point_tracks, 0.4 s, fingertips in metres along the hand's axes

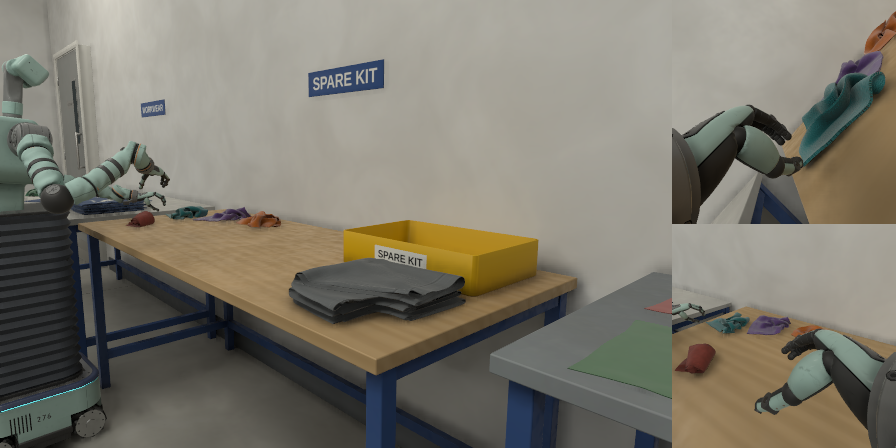R -694 -147 1847, -40 68 61, 72 -18 67, 70, tips 12 -2 105, 18 81 105, 4 81 105. L -873 -87 2433, 61 71 35, -71 69 -16, 28, tips 13 -19 104, 18 -59 105, 4 -61 105. Base. Camera 349, 0 -99 -16
0: (156.9, 160.1, 1.773)
1: (139.4, 185.7, 1.816)
2: (162.6, 182.7, 1.877)
3 thumb: (0.012, -0.002, 0.105)
4 index: (0.018, 0.081, 0.105)
5 middle: (0.004, 0.081, 0.105)
10: (141.4, 187.9, 2.391)
11: (155.8, 208.9, 2.429)
12: (163.2, 202.3, 2.437)
13 thumb: (0.013, -0.019, 0.104)
14 index: (0.018, -0.059, 0.105)
15 middle: (0.004, -0.061, 0.105)
base: (0.000, 0.000, 0.000)

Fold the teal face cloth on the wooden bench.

0: (157.0, 160.1, 1.773)
1: (139.4, 185.7, 1.816)
2: (162.6, 182.7, 1.877)
3 thumb: (0.013, -0.002, 0.104)
10: (141.7, 192.5, 2.394)
11: (157.4, 212.7, 2.434)
12: (164.9, 204.9, 2.442)
13 thumb: (0.013, -0.016, 0.104)
14 index: (0.018, -0.062, 0.105)
15 middle: (0.004, -0.062, 0.105)
base: (0.000, 0.000, -0.001)
